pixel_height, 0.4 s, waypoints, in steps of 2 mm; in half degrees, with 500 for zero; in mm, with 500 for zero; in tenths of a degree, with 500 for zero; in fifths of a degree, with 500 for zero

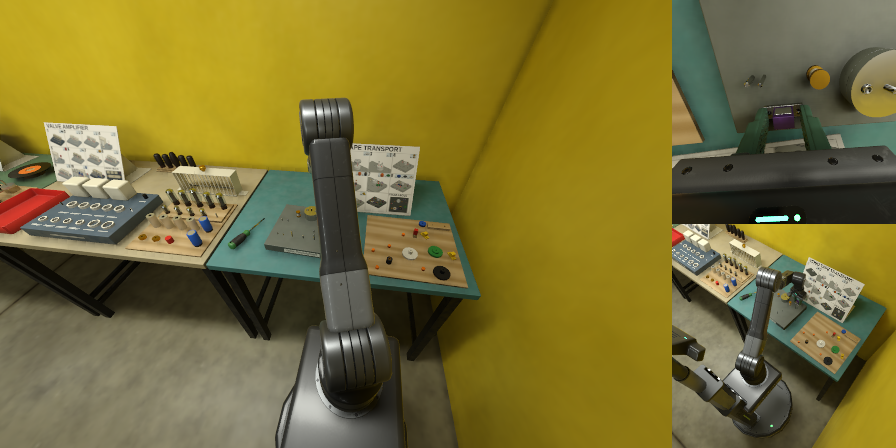R -4 623 739, 0 100 0, -98 0 20, 35. Base. Head 8 43. Camera 1527, 0 69 72, 100 0 0

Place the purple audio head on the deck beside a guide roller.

R334208456500500500496 B500500500
